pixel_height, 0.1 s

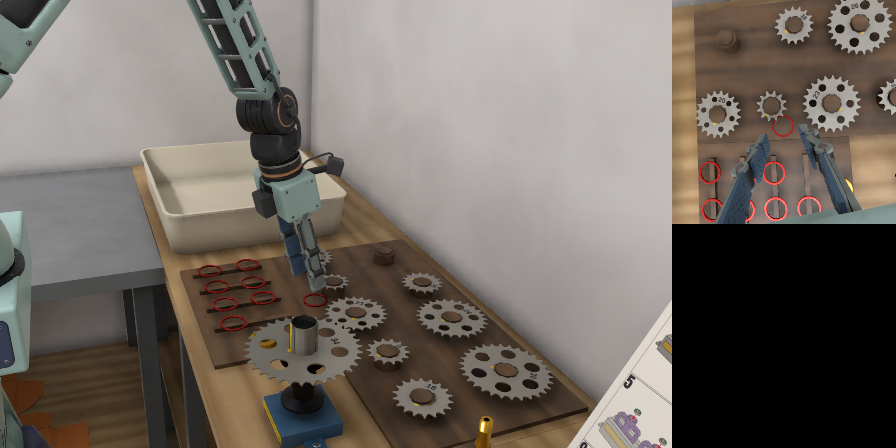R -31 502 940, 21 97 13, 54 0 -84, 49. Base. Camera 574, 1 41 91, 100 -3 0

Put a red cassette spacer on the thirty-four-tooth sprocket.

R317269067501479500500 B500500500
